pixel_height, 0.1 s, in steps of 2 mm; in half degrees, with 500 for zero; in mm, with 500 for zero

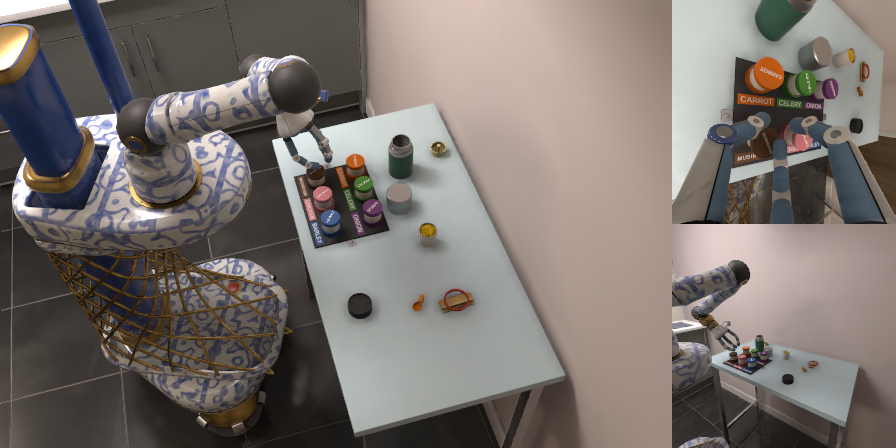R -108 1308 1159, 53 77 -36, -18 -32 -93, 27, tips 0 -27 151, 14 8 147, -21 7 149. Camera 2139, -5 80 59, 100 6 0

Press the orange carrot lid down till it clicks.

R338152418500481500491t500510496i500500500m507501498
